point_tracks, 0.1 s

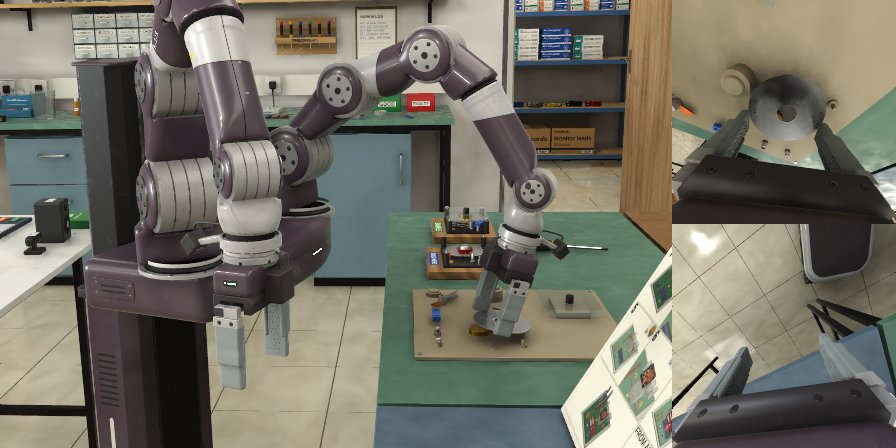R -93 159 1029, 2 97 23, 41 -22 89, 94. L 259 152 1468, -26 93 25, 19 31 -93, 92. Base. Camera 529, -2 -97 -23
0: (250.8, 260.2, 1.001)
1: (230.0, 378.0, 0.979)
2: (277.8, 342.8, 1.080)
10: (514.1, 247.8, 1.437)
11: (503.7, 328.7, 1.416)
12: (479.8, 301.6, 1.520)
base: (0.000, 0.000, 0.000)

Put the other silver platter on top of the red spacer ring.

0: (250.5, 260.3, 1.001)
1: (229.7, 378.1, 0.978)
2: (277.6, 342.9, 1.079)
10: (513.6, 234.2, 1.444)
11: (505.6, 314.5, 1.424)
12: (479.3, 289.2, 1.524)
